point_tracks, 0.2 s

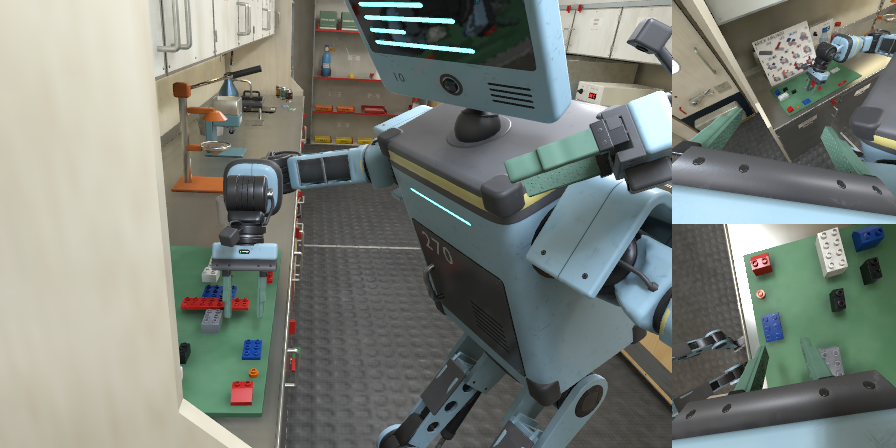R -164 155 858, -2 100 -2, -100 -2 -8, 46. L 194 -47 483, -84 31 45, 48 5 87, 110. Base. Camera 551, 5 -92 -39
0: (244.9, 242.6, 0.861)
1: (261.7, 310.0, 0.861)
2: (224.5, 309.7, 0.856)
10: (665.4, 129.4, 0.430)
11: (536.1, 184.6, 0.540)
12: (518.9, 166.6, 0.426)
base: (0.000, 0.000, 0.000)

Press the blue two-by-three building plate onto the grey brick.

0: (251.5, 252.2, 0.840)
1: (268.8, 321.2, 0.841)
2: (230.8, 321.0, 0.835)
10: (665.3, 129.7, 0.430)
11: (536.1, 184.8, 0.540)
12: (518.8, 166.9, 0.426)
